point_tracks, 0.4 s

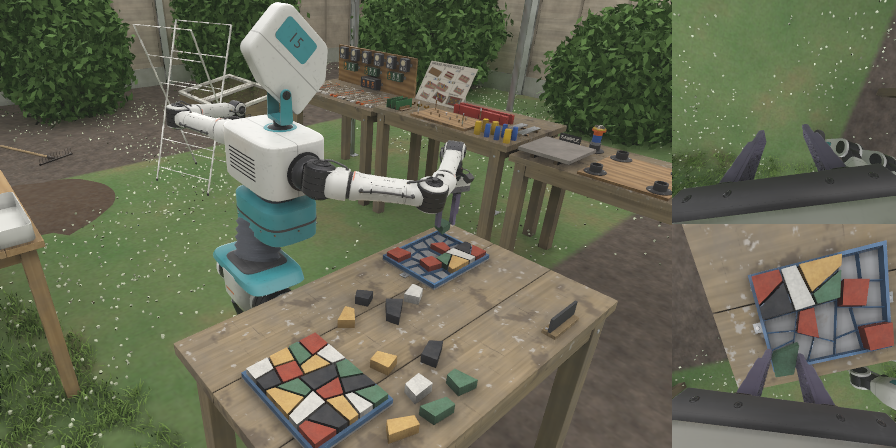R 378 -7 1710, -2 89 46, -95 13 -29, 45. L -421 -258 2199, -1 88 47, 91 21 -36, 68. Base. Camera 873, 1 -88 -47
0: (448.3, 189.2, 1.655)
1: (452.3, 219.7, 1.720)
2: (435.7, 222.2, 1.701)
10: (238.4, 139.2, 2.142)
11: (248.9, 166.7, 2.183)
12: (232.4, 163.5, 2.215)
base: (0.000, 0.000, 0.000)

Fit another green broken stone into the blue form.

0: (447.2, 190.9, 1.668)
1: (449.9, 221.0, 1.733)
2: (436.5, 223.6, 1.715)
10: (238.4, 139.1, 2.142)
11: (248.9, 166.6, 2.182)
12: (232.4, 163.4, 2.214)
